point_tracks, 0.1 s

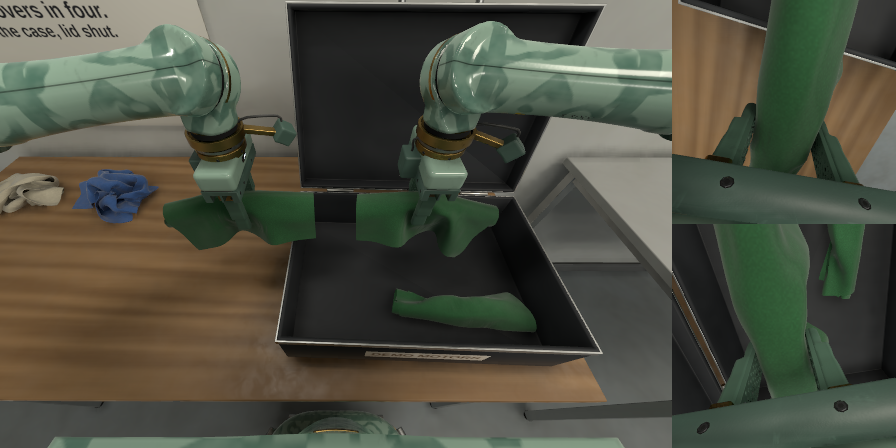R 136 -29 431, -1 62 79, -1 79 -62, 40. L -151 -25 432, 0 63 78, 1 78 -63, 49. Base. Head 0 52. Camera 517, 0 -62 -78
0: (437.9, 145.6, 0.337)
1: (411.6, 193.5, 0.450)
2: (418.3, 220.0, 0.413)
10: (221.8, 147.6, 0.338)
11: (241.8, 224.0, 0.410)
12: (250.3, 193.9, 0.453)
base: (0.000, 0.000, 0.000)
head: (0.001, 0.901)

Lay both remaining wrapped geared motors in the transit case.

0: (438.3, 144.4, 0.336)
1: (412.1, 193.9, 0.447)
2: (418.2, 217.9, 0.413)
10: (221.3, 146.5, 0.337)
11: (241.8, 221.9, 0.411)
12: (249.7, 194.3, 0.450)
base: (-0.001, -0.009, 0.000)
